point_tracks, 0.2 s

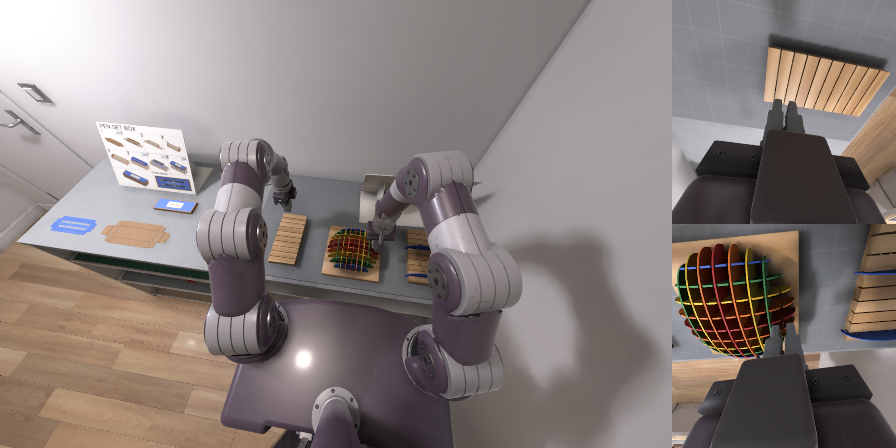R 151 77 837, -1 55 84, 100 4 -2, 9. L -196 -68 916, -1 54 84, -15 83 -53, 8. Base. Camera 866, 0 -55 -84
0: (381.2, 226.4, 0.737)
1: (371.6, 243.3, 0.837)
2: (379.3, 243.7, 0.837)
10: (281.3, 186.5, 0.815)
11: (286.0, 209.1, 0.908)
12: (287.9, 203.7, 0.923)
base: (0.000, 0.000, 0.000)

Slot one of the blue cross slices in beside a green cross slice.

0: (389.0, 229.5, 0.730)
1: (378.6, 247.1, 0.829)
2: (386.2, 245.8, 0.832)
10: (281.4, 186.5, 0.815)
11: (286.0, 209.2, 0.908)
12: (287.9, 203.6, 0.923)
